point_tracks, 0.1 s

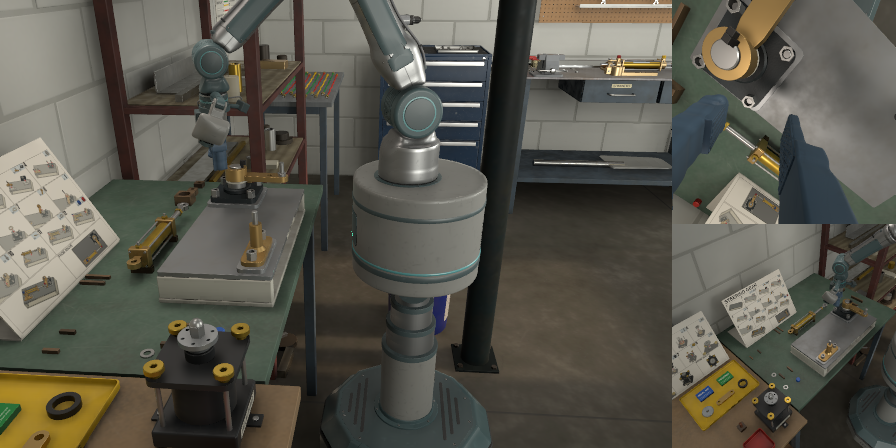R -278 -144 1349, -1 88 48, 33 46 -82, 55. Base. Camera 1441, 0 -91 -41
0: (214.3, 114.7, 1.291)
1: (216.5, 157.4, 1.380)
2: (221.5, 169.1, 1.318)
base: (0.000, 0.000, 0.000)

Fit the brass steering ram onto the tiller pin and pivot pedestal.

0: (196.1, 123.9, 1.272)
1: (191.3, 167.3, 1.354)
2: (207.3, 178.1, 1.306)
